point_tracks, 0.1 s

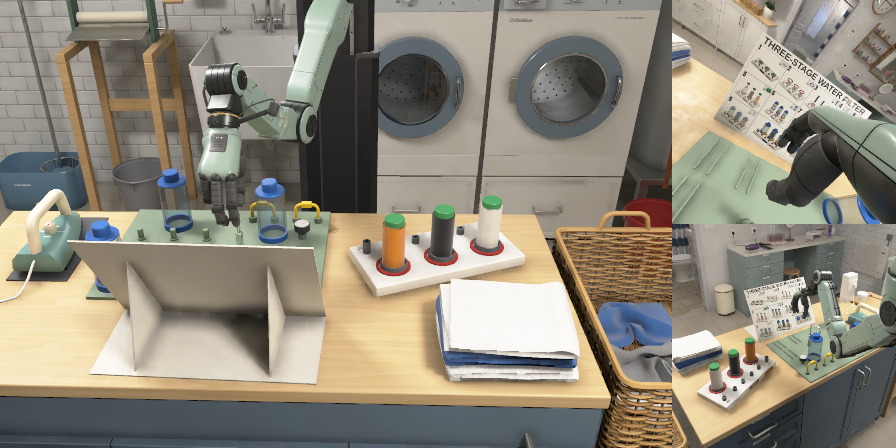R -208 -31 1394, 7 85 52, -14 52 -84, 57, tips 19 18 148, 31 94 150, 8 95 150, -13 48 79. Camera 1725, -2 -86 -51
0: (225.3, 155.1, 1.332)
1: (238.9, 198.6, 1.427)
2: (228.9, 217.5, 1.362)
3: (0.019, 0.018, 0.148)
4: (0.031, 0.094, 0.150)
5: (0.008, 0.095, 0.150)
6: (-0.013, 0.048, 0.079)

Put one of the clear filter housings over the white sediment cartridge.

0: (199.2, 154.4, 1.330)
1: (215.1, 198.3, 1.424)
2: (200.6, 216.9, 1.360)
4: (0.031, 0.093, 0.150)
5: (0.008, 0.094, 0.149)
6: (-0.014, 0.049, 0.079)
